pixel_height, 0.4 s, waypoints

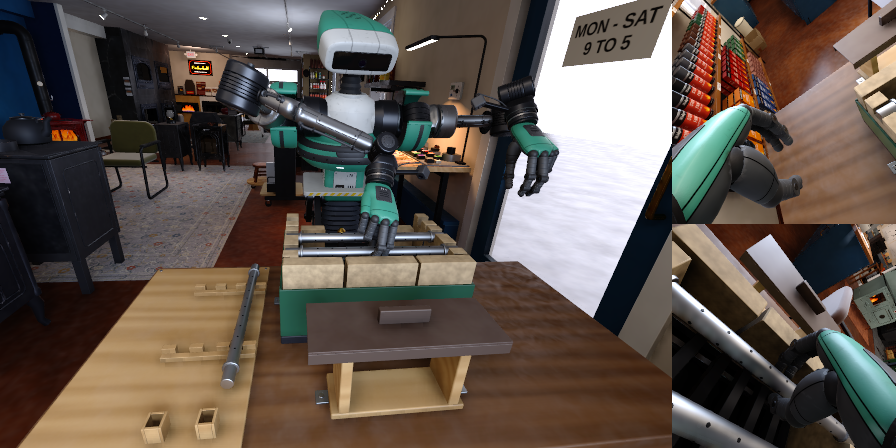R 95 298 583, -20 98 -2, 13 1 -99, 25, tips 15 28 124, 24 67 125, 7 67 124, -10 43 55, -22 41 51. L 412 169 665, -1 100 0, -15 0 99, 38, tips 15 -20 124, 24 -73 125, 7 -73 125, -10 -40 66, -22 -39 60. Base. Camera 455, 2 38 92, 100 -4 0

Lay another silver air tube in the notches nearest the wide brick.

R374234192500501500501t500499500i500499500m500502500r500499500l500500500 L517186287500500500501t500500500i500500500m500500500r500500500l500500500 B500500500
